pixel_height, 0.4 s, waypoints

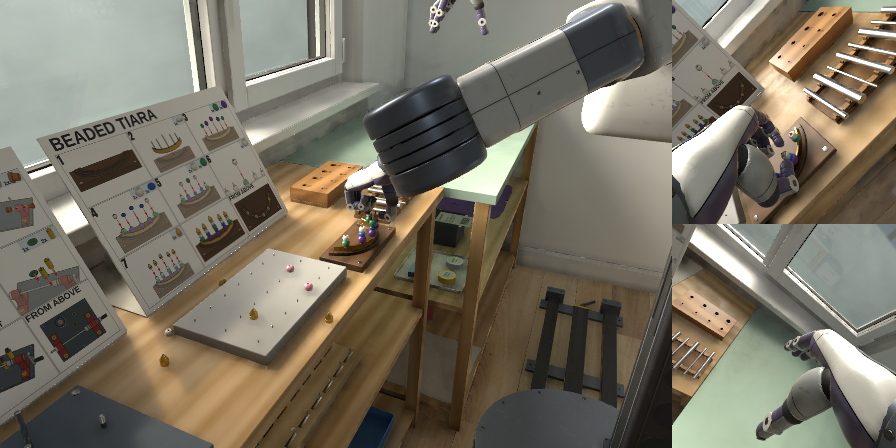R 280 119 1259, 0 100 0, -89 0 45, 96, tips 15 -12 123, 21 106 124, 4 106 125, -13 107 122, -28 104 102. L 69 422 889, 5 100 5, 75 0 -67, 9, tips 18 -30 106, 18 -65 108, 7 -44 74, -10 -41 65, -21 -40 59. Base. Camera 475, 0 44 90, 100 1 0

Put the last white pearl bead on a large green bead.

L364200096501505500501t500500499i500499500m500500500r500501501l500501501 B500500500
